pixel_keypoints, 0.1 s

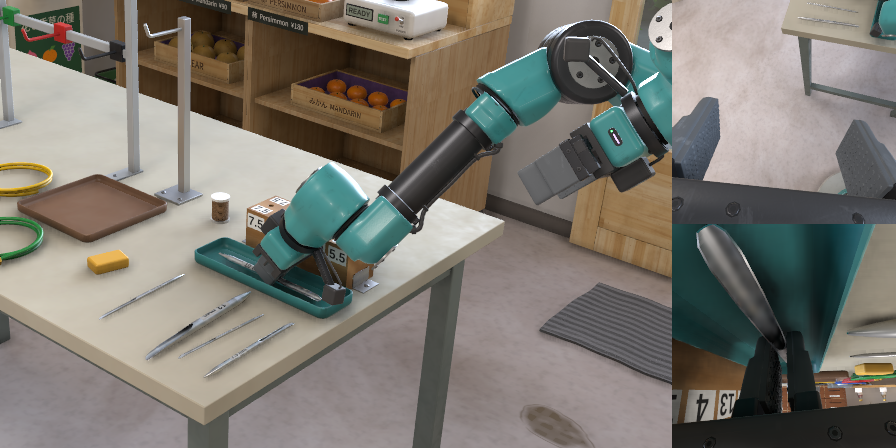R -97 68 1551, -46 53 71, -61 38 -69, 9. L 221 -45 1078, -77 49 41, 42 -8 90, 94. Camera 1560, 6 -90 -43

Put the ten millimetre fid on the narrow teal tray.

R470501500443557503425575497
